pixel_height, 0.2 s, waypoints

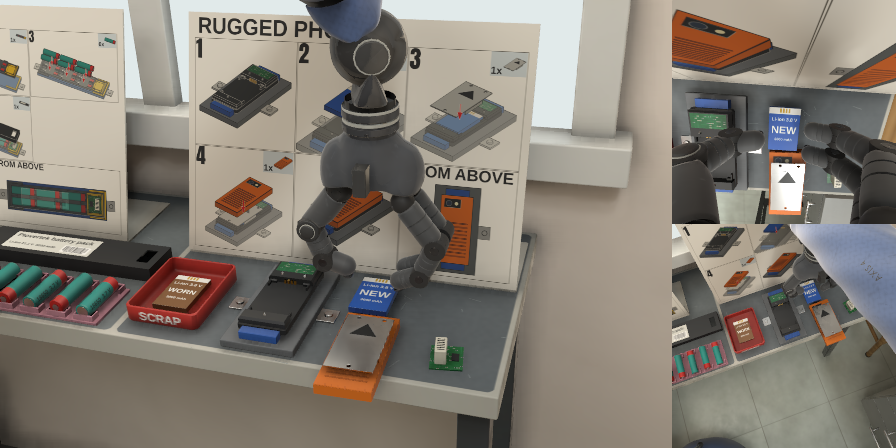R 22 495 816, 0 100 0, 95 0 -30, 44, tips 0 -34 159, 15 32 160, -15 32 160. Camera 533, -2 46 89, 100 4 0

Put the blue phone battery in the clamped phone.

R375278035500500499501t500500500i500500500m500500500
